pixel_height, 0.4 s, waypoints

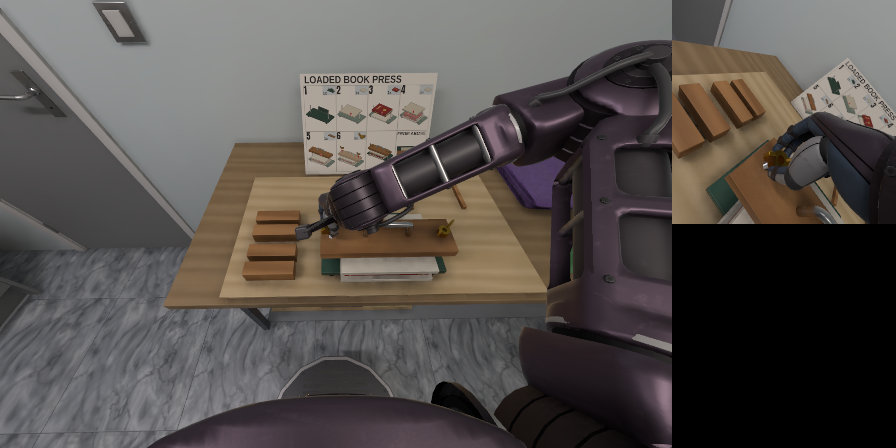R -12 384 285, 0 100 0, -30 0 95, 15, tips 13 23 104, 21 51 105, 5 52 105, -9 36 47, -18 35 43. Base. Camera 529, 0 80 61, 100 0 0

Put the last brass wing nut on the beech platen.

R330226143498499492485t502518494i498489496m500492496r500499500l500500500 B500500500
